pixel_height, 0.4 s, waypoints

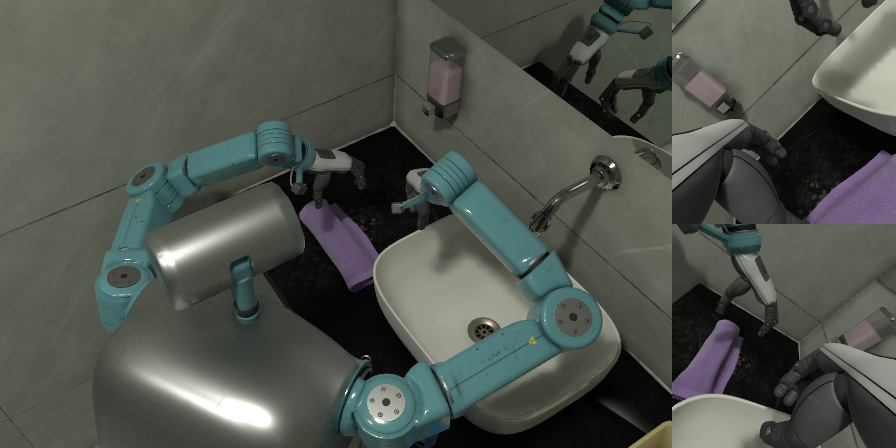R 117 991 898, 0 100 0, -16 0 99, 30, tips 15 24 124, 21 69 125, 4 70 126. L -36 1064 1033, 9 100 4, -87 9 -48, 85, tips 15 3 124, 21 -97 125, 4 -97 126. Base. Camera 1235, -3 75 66, 100 4 0

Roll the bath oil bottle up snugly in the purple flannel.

R418214244t500499500i500501500m500500500 L336216101503500496501t500500500i500500500m500500500 B500500500
